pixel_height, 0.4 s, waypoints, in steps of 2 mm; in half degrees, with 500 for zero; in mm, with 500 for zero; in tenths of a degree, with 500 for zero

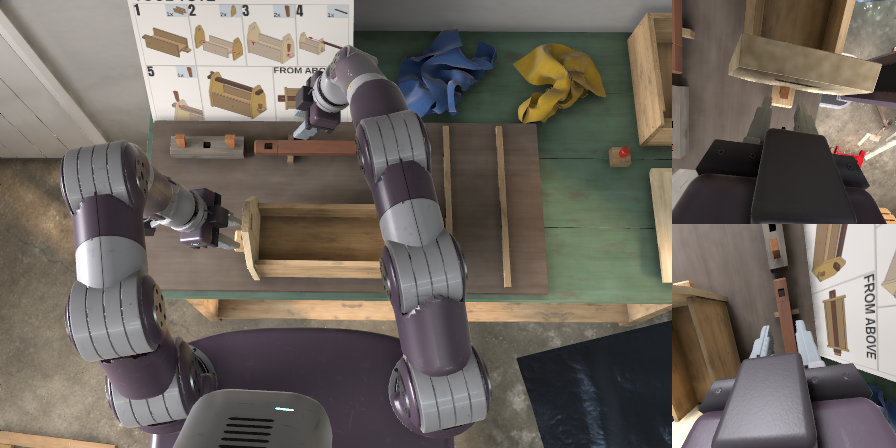R -75 1236 570, -42 91 0, 1 0 100, 34. L -207 1272 365, 41 91 -1, -2 0 -100, 34. Base. Camera 2192, -1 96 29, 100 1 0

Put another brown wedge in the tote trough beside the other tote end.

R248126469501500500500 L187231461500500500500 B500500500
